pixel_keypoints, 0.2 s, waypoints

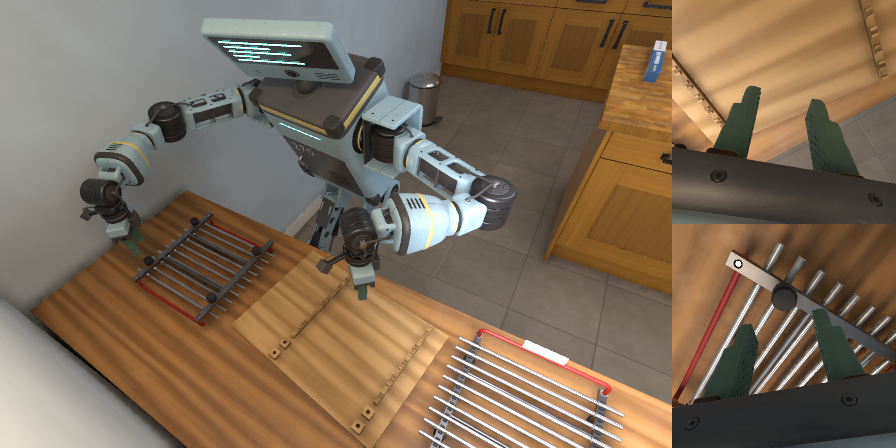R -595 62 1129, 8 70 71, -22 -68 69, 46. L 60 156 925, 7 69 72, -17 -70 69, 38. Base. Camera 1754, -8 -70 -71

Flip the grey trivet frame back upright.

R283487500301541500304518500 L522547500521579500526608500 B485506521
